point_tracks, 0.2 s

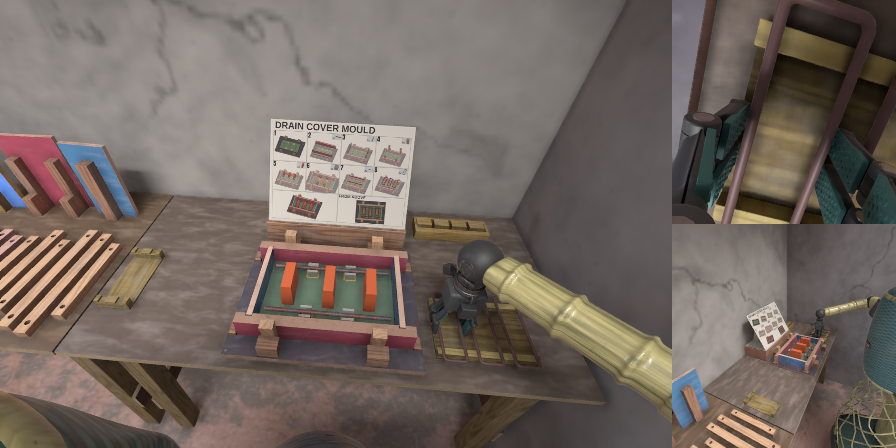R 284 247 784, -3 75 66, 100 7 -4, 62. Base. Camera 1492, 3 -74 -67
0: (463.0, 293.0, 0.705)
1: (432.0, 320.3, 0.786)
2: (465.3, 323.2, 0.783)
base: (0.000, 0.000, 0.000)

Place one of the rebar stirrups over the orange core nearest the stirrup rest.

0: (462.9, 293.0, 0.705)
1: (433.6, 320.5, 0.786)
2: (463.7, 323.1, 0.783)
